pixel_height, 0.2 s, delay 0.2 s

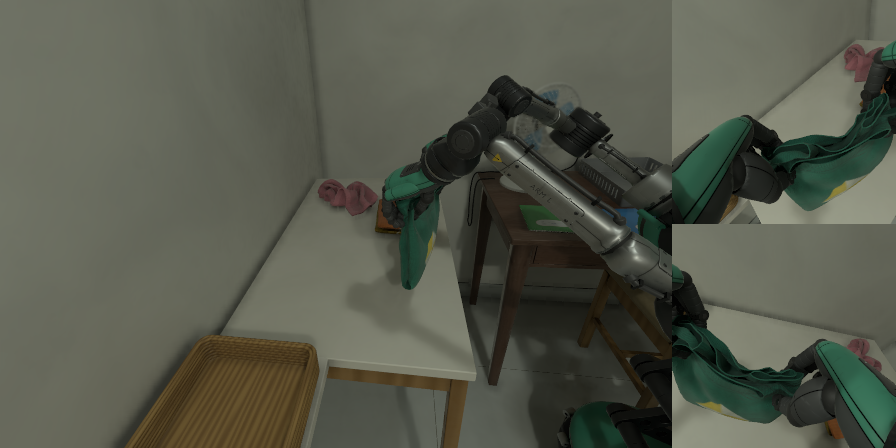R 189 297 672, -19 96 -23, -85 -4 52, 4, tips 15 38 124, 21 56 126, 5 58 125, -13 50 122, -28 52 109. L 116 296 556, 12 96 27, 84 5 -54, 3, tips 17 -41 122, 20 -60 125, 4 -58 124, -13 -55 122, -28 -57 109. Base. Camera 553, -4 48 88, 100 9 0

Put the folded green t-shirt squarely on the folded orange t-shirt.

R433187256500500500496t503519493i499487495m500494497r500500500l500500500 L410213257500500500497t501486494i500511496m500504498r500499500l500500500 B505502493
